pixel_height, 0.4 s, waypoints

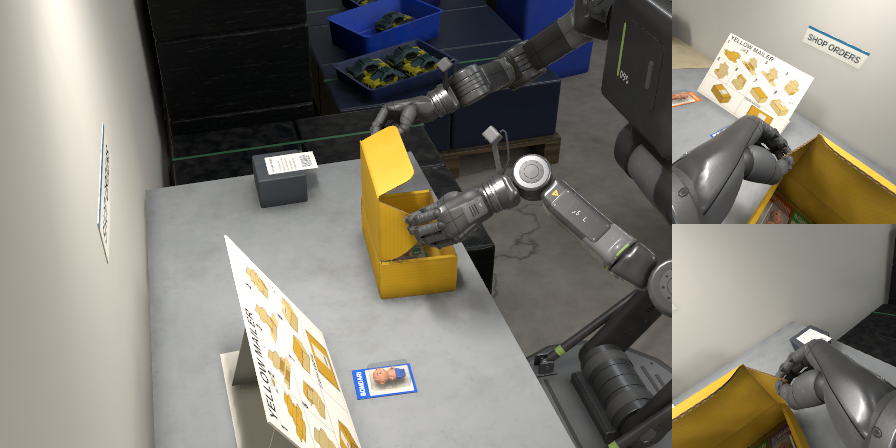R 55 889 1541, -51 51 -69, -81 0 59, 0, tips 16 43 122, 21 56 125, 4 56 124, -13 56 121, -28 56 109. L 102 889 1264, -72 50 47, 55 1 83, 0, tips 17 -44 122, 20 -58 125, 4 -56 124, -12 -55 121, -27 -56 109. Base. Camera 1085, -3 58 82, 100 5 0

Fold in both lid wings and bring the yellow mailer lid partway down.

R387147197493518505500t501514494i499489496m500497499r500499500l500501500 L416210197505483507500t501485493i500512496m500503499r500502499l500499500 B500500500
